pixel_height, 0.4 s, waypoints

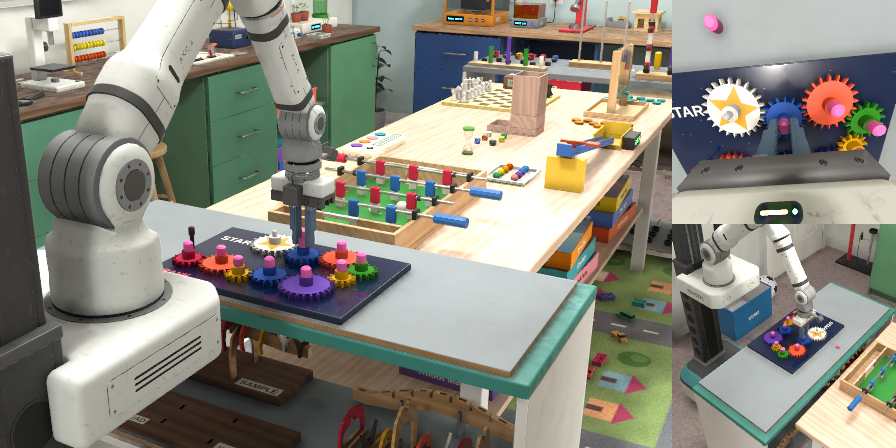R -61 569 1511, 0 100 1, 87 0 -49, 17. Base. Camera 637, 0 34 94, 100 0 0

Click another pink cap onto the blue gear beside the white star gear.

R303246051500500500484 B500500500
